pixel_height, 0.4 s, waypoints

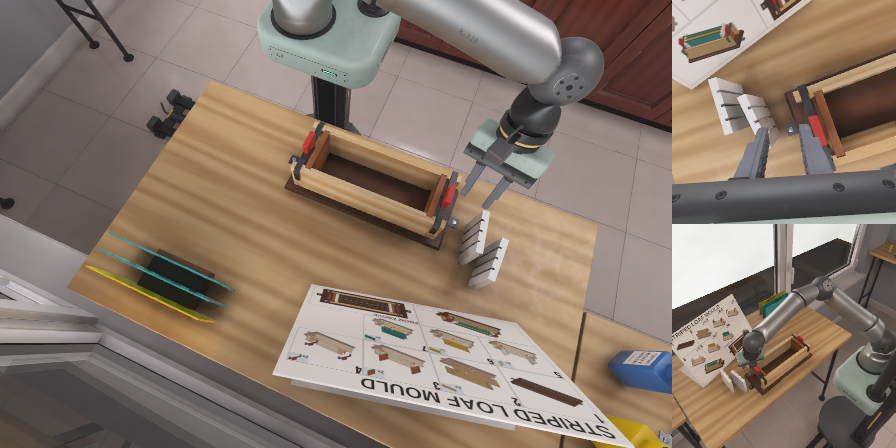R 254 532 242, -12 94 -30, -77 10 63, 31. Base. Camera 701, 1 94 33, 100 -1 0

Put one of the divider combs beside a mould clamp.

R495208149492462516500 B500500500
